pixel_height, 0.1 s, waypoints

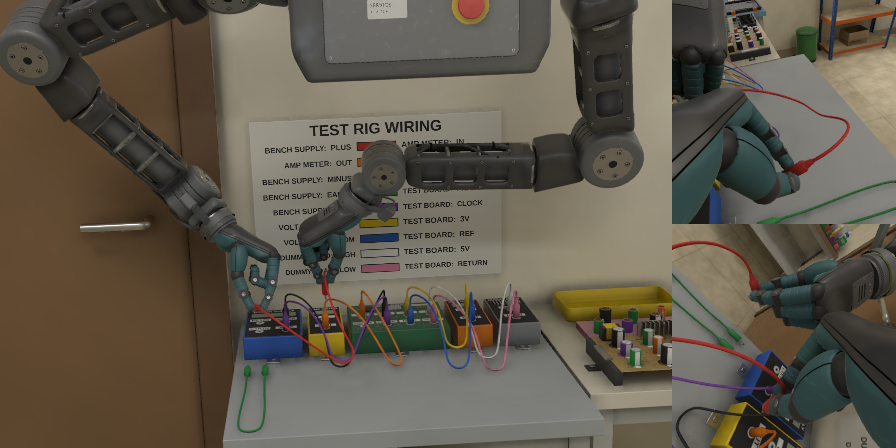R -40 452 1536, -1 95 31, -100 0 -4, 0, tips 14 37 125, 16 53 126, 7 45 64, -10 42 57. L -147 471 1462, 2 89 -46, -100 0 -5, 0, tips 15 -36 124, 17 -57 126, 6 -45 63, -11 -43 56. Base. Camera 610, -1 23 97, 100 4 0

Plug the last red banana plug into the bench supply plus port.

R324269162490500500500t502512497i502488496m500500500r500499500 L252303139496500499501t501489497i501510496m500500500r500500500 B500500500
